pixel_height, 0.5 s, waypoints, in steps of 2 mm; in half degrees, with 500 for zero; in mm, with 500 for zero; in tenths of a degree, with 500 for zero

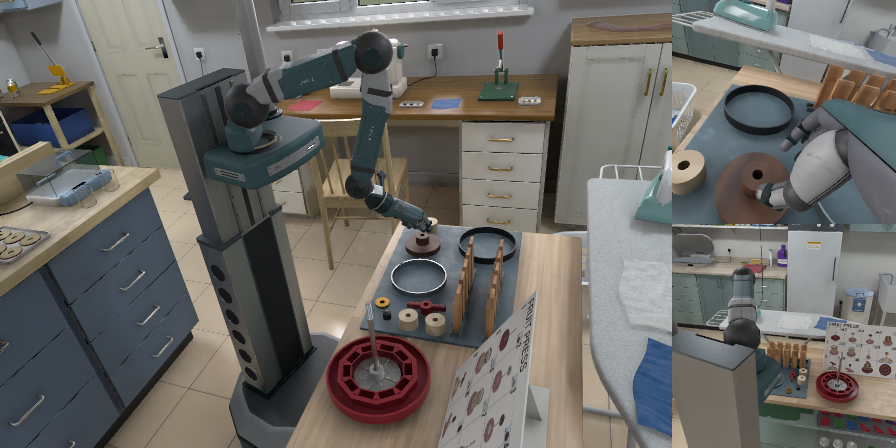R 131 827 1256, 28 88 38, 81 -1 -59, 30, tips 15 16 124, 15 78 126, 7 43 74. Base. Camera 1699, -7 53 85, 99 14 0

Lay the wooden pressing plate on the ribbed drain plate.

R420235416500496500501t500500500m500500500 B500500500
